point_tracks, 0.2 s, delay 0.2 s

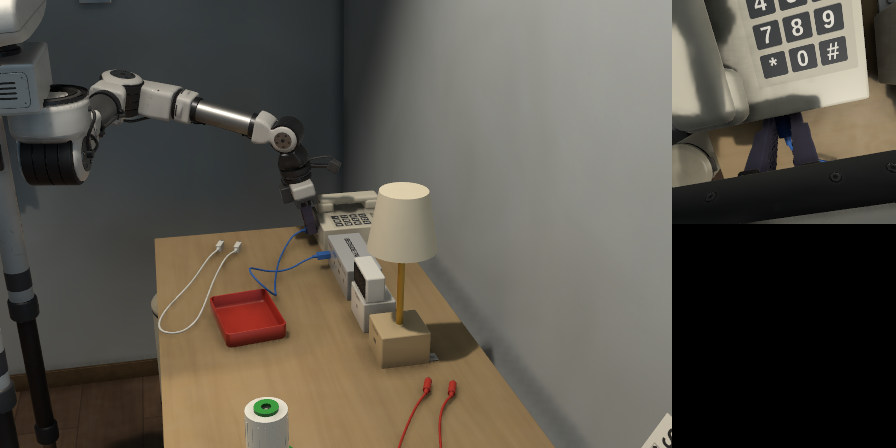R -57 7 1819, 21 88 42, 23 38 -90, 15. Base. Camera 1494, 0 -92 -38
0: (297.1, 177.6, 1.769)
1: (308.1, 223.0, 1.835)
2: (311.1, 228.9, 1.804)
base: (0.000, 0.000, 0.000)

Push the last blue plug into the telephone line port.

0: (297.1, 177.8, 1.769)
1: (309.5, 223.5, 1.833)
2: (311.9, 228.2, 1.808)
